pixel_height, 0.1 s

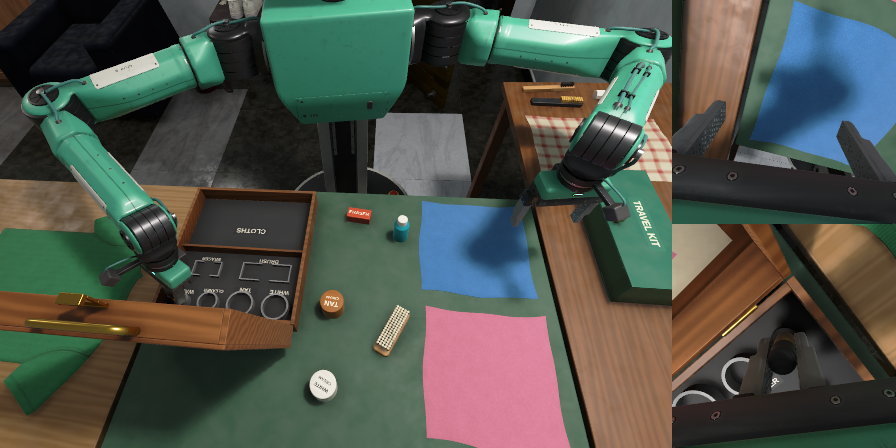R -399 717 308, -15 97 -20, -81 0 58, 21. L 384 615 409, 0 100 1, -100 0 -3, 110. Base. Camera 767, -5 83 56, 100 6 0

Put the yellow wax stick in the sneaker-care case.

R175294049500500500511 L545217152 B500500500
